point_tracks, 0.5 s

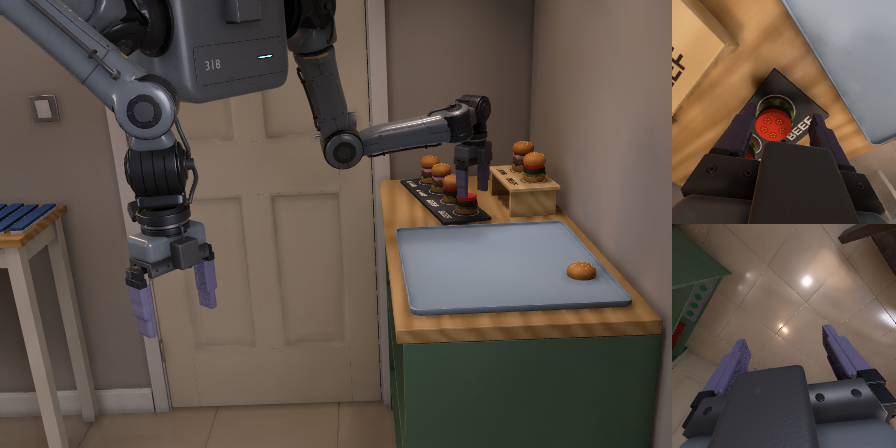R -219 123 957, 6 94 33, -64 28 -71, 94. L 355 -90 1787, 5 94 33, -77 25 -59, 69. Base. Camera 1460, -6 -94 -33
0: (165.3, 230.0, 0.918)
1: (208.8, 296.4, 0.998)
2: (142.7, 327.3, 0.917)
10: (472.3, 143.0, 1.747)
11: (460.4, 192.2, 1.761)
12: (482.8, 184.7, 1.813)
base: (0.000, 0.000, 0.000)

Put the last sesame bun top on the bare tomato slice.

0: (165.2, 230.0, 0.918)
1: (208.8, 296.4, 0.997)
2: (142.6, 327.3, 0.916)
10: (498.1, 154.4, 1.646)
11: (484.9, 206.5, 1.660)
12: (508.8, 198.2, 1.710)
